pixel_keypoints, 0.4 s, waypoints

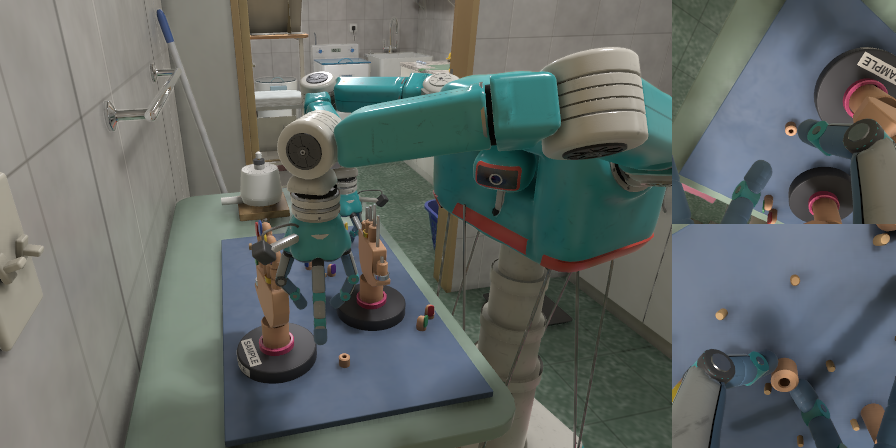R 20 39 1129, 2 91 41, -84 24 -49, 17, tips 0 -15 123, 96 0 109, 0 15 123, -95 0 110. L -23 102 643, 1 91 41, -100 3 -5, 30, tips 0 22 123, 96 0 108, 0 -21 123, -96 0 108. Base. Camera 526, -1 -91 -41

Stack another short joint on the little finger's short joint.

R507450498511519494504522501t500504498i499500501m500493497r499500499 L479489500461613500502611500t500500500i500500500m500500500r500500500 B500500500
